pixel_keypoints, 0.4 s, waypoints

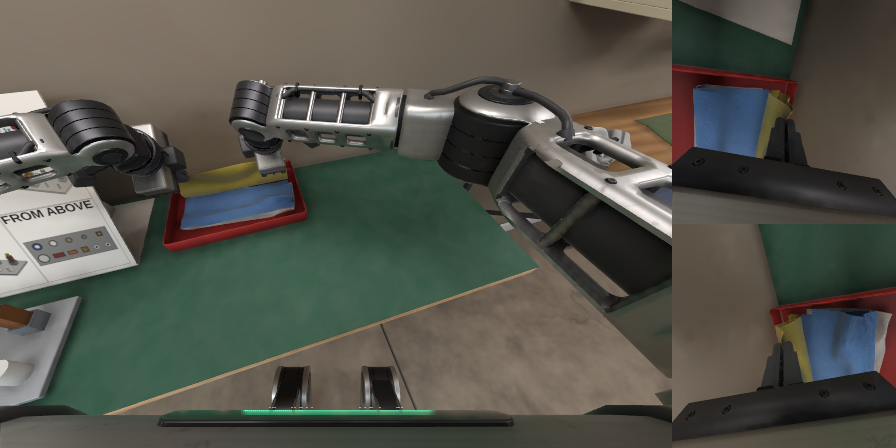R -147 -148 522, -17 4 98, 23 97 1, 2. L -332 -103 488, -17 4 99, -23 -97 0, 2. Base. Head 0 52. Camera 407, 0 -62 -79

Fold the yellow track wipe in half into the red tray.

R433402493438420495440430495 L313434493348446494349457495 B500500500
